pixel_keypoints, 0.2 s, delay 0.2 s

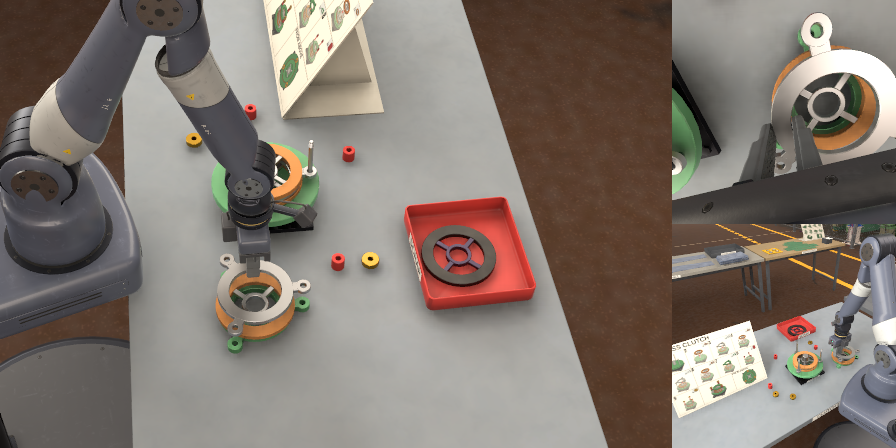R -133 62 1782, -5 63 77, 15 77 -62, 20. Base. Camera 2277, 5 -64 -77

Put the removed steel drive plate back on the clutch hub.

R414461488415529484416543491 B500500500
